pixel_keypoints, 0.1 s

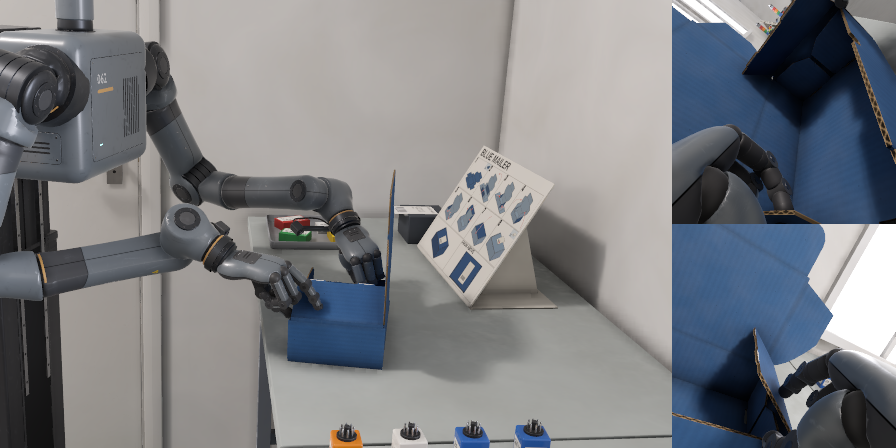R -80 147 1370, 40 88 27, 85 -24 -47, 13, tips 23 41 121, 28 98 125, 6 44 75, -13 40 66. L 57 139 1589, 26 96 14, -33 -5 94, 0, tips 14 -30 108, 24 -44 105, 6 -45 63, -14 -43 56. Base. Camera 600, 5 -96 -27

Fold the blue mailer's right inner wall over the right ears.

R422538500442633502463626499t498486501i500499500m500500499r500500500 L513521501526607501530609501t510488495i499516481m500500500r500500500 B500500500
